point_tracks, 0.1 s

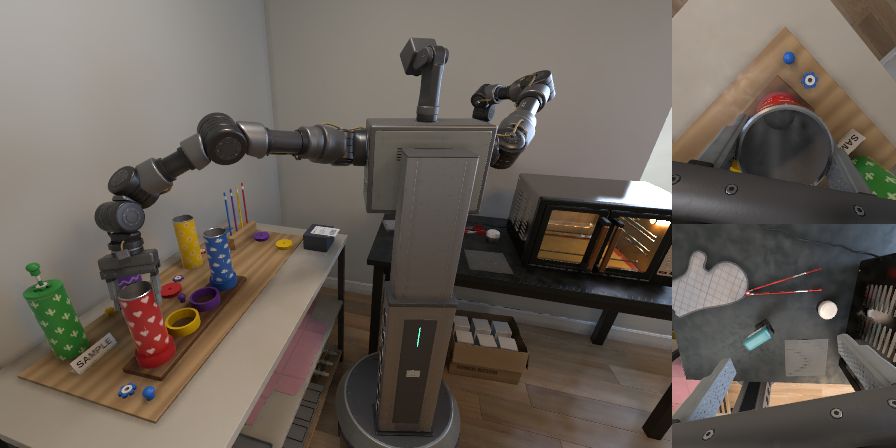R 672 -320 1496, 0 90 43, 100 1 -2, 110. L -476 187 747, 7 98 20, -96 12 -26, 73. Base. Camera 1532, 0 -90 -43
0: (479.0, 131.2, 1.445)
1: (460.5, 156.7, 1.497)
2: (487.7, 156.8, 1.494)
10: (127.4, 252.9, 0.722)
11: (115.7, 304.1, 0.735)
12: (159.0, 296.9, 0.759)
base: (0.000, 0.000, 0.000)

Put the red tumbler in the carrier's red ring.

0: (479.1, 131.2, 1.445)
1: (460.6, 156.8, 1.497)
2: (487.7, 156.9, 1.495)
10: (128.0, 254.8, 0.724)
11: (118.2, 305.5, 0.738)
12: (157.6, 298.9, 0.760)
